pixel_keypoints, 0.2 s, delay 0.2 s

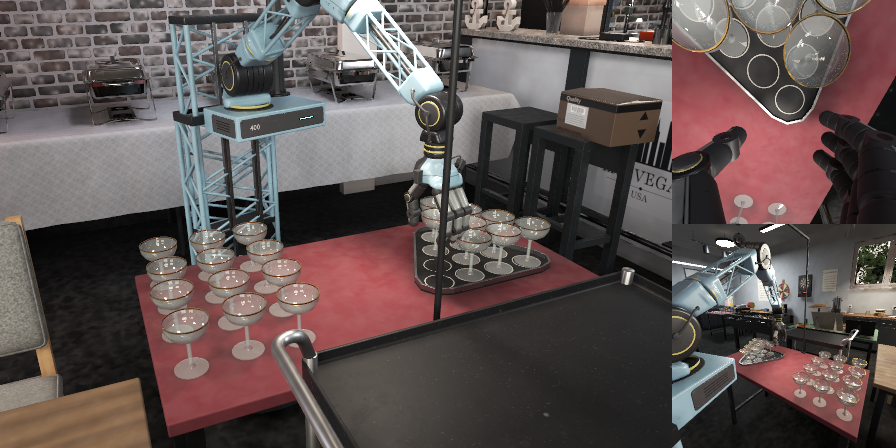R 233 5 1349, 1 92 38, 61 30 -74, 102, tips 0 -63 176, 30 54 178, 0 62 178, -30 54 178. Base. Camera 689, -1 -92 -39

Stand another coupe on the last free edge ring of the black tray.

R557437475537497479573522473t500499500i500500500m500501500r500500500 B500500500
